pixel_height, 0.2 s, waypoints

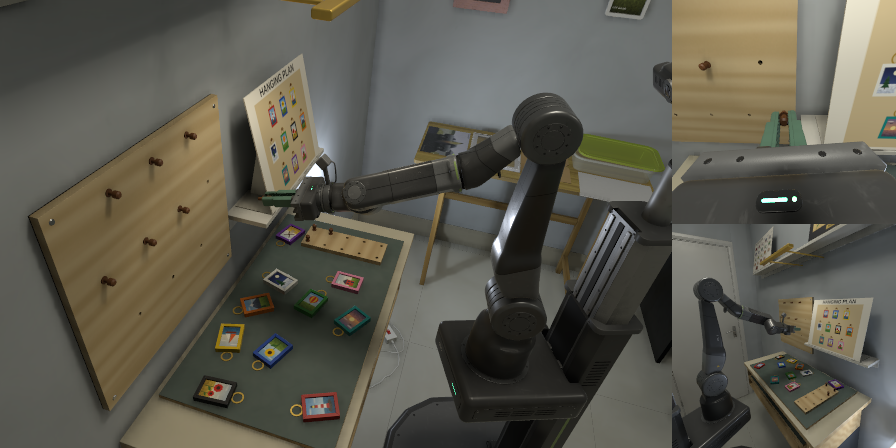R -116 611 922, -95 22 23, 22 -4 97, 11. Base. Camera 953, 3 59 81, 100 -6 0

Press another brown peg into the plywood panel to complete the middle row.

R250192373502504515489 B500500500
